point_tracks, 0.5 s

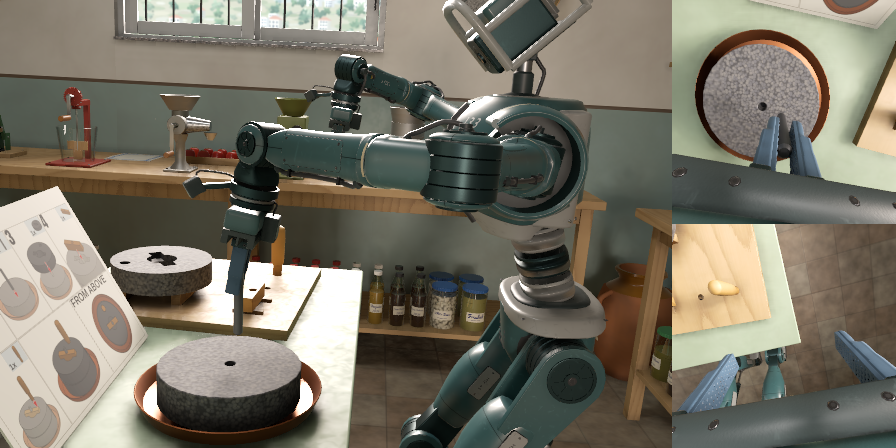R -4 -155 1543, -19 95 23, 8 -22 97, 110. L -148 87 960, -22 95 23, 8 -22 97, 13. Base. Camera 473, 5 -97 -22
0: (342.9, 106.7, 1.515)
1: (330.8, 160.8, 1.480)
2: (335.3, 154.2, 1.606)
10: (250.2, 204.6, 0.932)
11: (236.9, 279.1, 0.976)
12: (231.8, 286.1, 0.944)
base: (0.000, 0.000, 0.000)

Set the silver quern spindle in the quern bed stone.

0: (342.9, 106.7, 1.515)
1: (330.8, 160.9, 1.480)
2: (335.3, 154.2, 1.606)
10: (246.6, 225.4, 0.903)
11: (231.9, 302.9, 0.941)
12: (228.7, 307.7, 0.921)
